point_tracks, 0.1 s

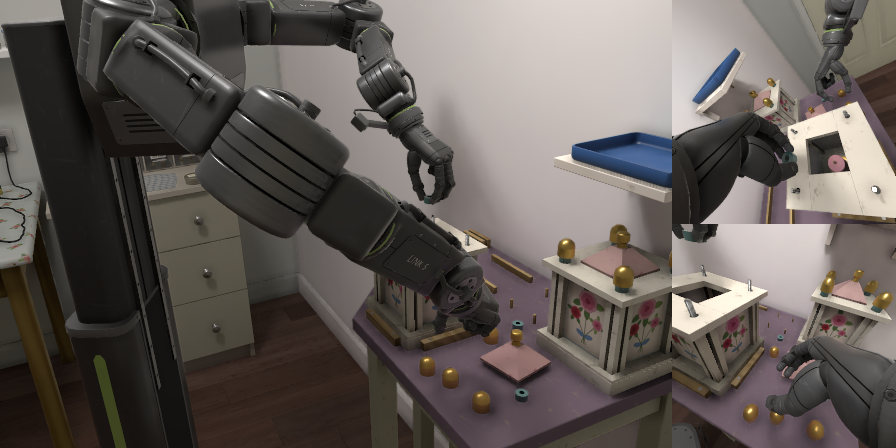R 170 144 847, -21 66 72, 90 -16 40, 33, tips 12 17 105, 20 62 105, 5 62 105, -8 34 56, -17 33 50. L 156 -47 987, 6 92 38, -77 -20 61, 11, tips 13 -28 104, 20 -51 105, 5 -52 105, -9 -35 47, -18 -35 43. Base. Camera 555, -6 -93 -37
0: (485.1, 272.8, 0.761)
1: (437.5, 327.1, 0.836)
2: (467.4, 318.9, 0.858)
3: (0.012, 0.017, 0.105)
4: (0.020, 0.062, 0.105)
5: (0.005, 0.062, 0.105)
6: (-0.008, 0.034, 0.056)
7: (-0.017, 0.033, 0.050)
10: (427.6, 124.4, 0.941)
11: (419.8, 193.2, 0.996)
12: (435.6, 196.4, 0.977)
13: (0.013, -0.028, 0.104)
14: (0.020, -0.051, 0.105)
15: (0.005, -0.052, 0.105)
16: (-0.009, -0.035, 0.047)
17: (-0.018, -0.035, 0.043)
base: (0.000, 0.000, 0.000)

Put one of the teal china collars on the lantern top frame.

0: (485.0, 272.8, 0.761)
1: (437.4, 327.1, 0.836)
2: (467.4, 318.8, 0.858)
5: (0.005, 0.061, 0.105)
10: (416.0, 136.9, 0.886)
11: (411.5, 209.9, 0.937)
12: (422.5, 212.0, 0.925)
13: (0.014, -0.037, 0.101)
14: (0.019, -0.048, 0.104)
15: (0.005, -0.046, 0.103)
